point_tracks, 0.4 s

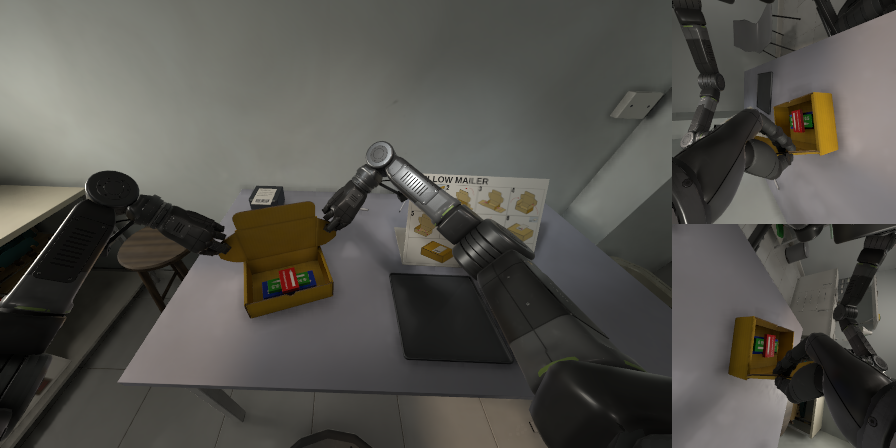R -12 3 633, -51 42 75, -38 67 -64, 0, tips 15 38 123, 23 48 125, 6 55 123, -10 41 57, -22 41 52. L -290 57 561, 21 28 94, -85 -43 31, 0, tips 15 -38 123, 24 -48 124, 7 -56 123, -10 -42 56, -22 -42 51. Base. Head -15 36. Camera 592, 2 -76 -65
0: (355.3, 203.5, 0.544)
1: (332.0, 221.8, 0.640)
2: (329.3, 226.6, 0.627)
3: (0.015, 0.038, 0.123)
4: (0.023, 0.048, 0.125)
5: (0.006, 0.055, 0.123)
6: (-0.010, 0.041, 0.057)
7: (-0.022, 0.041, 0.052)
10: (177.8, 234.7, 0.449)
11: (216.4, 243.8, 0.564)
12: (221.9, 247.5, 0.558)
13: (0.015, -0.038, 0.123)
14: (0.024, -0.048, 0.124)
15: (0.007, -0.056, 0.123)
16: (-0.010, -0.042, 0.056)
17: (-0.022, -0.042, 0.051)
base: (0.000, 0.000, 0.000)
head: (-0.254, 0.621)

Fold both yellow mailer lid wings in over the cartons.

0: (351.4, 218.8, 0.513)
1: (329.9, 230.4, 0.618)
2: (325.0, 234.3, 0.606)
3: (0.020, 0.068, 0.108)
4: (0.018, 0.031, 0.116)
5: (0.005, 0.045, 0.118)
6: (-0.011, 0.042, 0.056)
7: (-0.022, 0.042, 0.051)
10: (190.7, 250.0, 0.431)
11: (223.0, 251.8, 0.550)
12: (230.4, 253.6, 0.547)
13: (0.020, -0.069, 0.108)
14: (0.017, -0.030, 0.115)
15: (0.006, -0.047, 0.118)
16: (-0.010, -0.043, 0.055)
17: (-0.021, -0.041, 0.051)
